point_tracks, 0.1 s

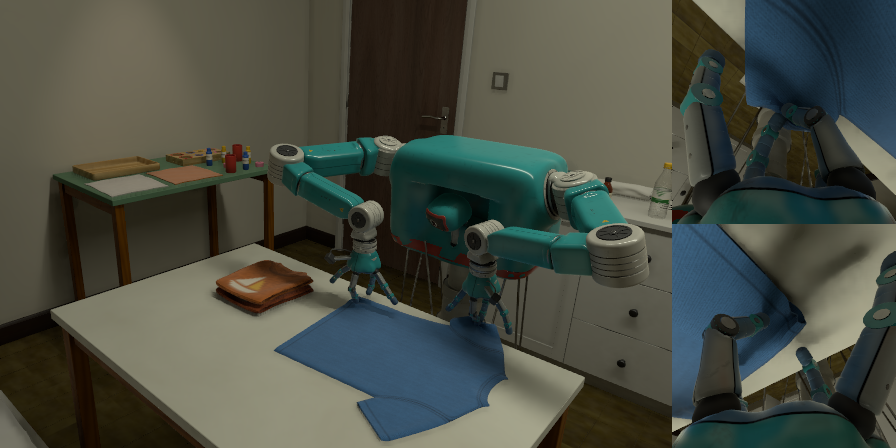R 69 183 1388, -2 94 33, 58 -26 77, 44, tips 0 -29 123, 96 0 108, 0 29 123, -95 0 110. L 339 226 1276, 3 92 39, -66 31 -69, 0, tips 0 6 124, 75 0 122, 0 -7 123, -80 0 121. Base. Camera 655, 3 -94 -33
0: (363.4, 250.8, 1.348)
1: (354.6, 298.3, 1.363)
2: (368.2, 289.4, 1.412)
3: (0.000, -0.029, 0.123)
4: (0.096, 0.000, 0.108)
5: (0.000, 0.029, 0.123)
6: (-0.095, 0.000, 0.110)
10: (481.3, 273.6, 1.229)
11: (475.7, 320.1, 1.269)
12: (479.7, 316.5, 1.282)
13: (0.000, 0.006, 0.124)
14: (0.075, 0.000, 0.122)
15: (0.000, -0.007, 0.123)
16: (-0.080, 0.000, 0.121)
base: (0.000, 0.000, 0.000)

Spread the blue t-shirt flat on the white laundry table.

0: (363.2, 252.4, 1.349)
1: (354.3, 299.9, 1.364)
2: (368.0, 290.9, 1.413)
6: (-0.097, 0.000, 0.108)
13: (0.000, -0.022, 0.102)
15: (0.000, 0.029, 0.091)
16: (-0.084, 0.000, 0.118)
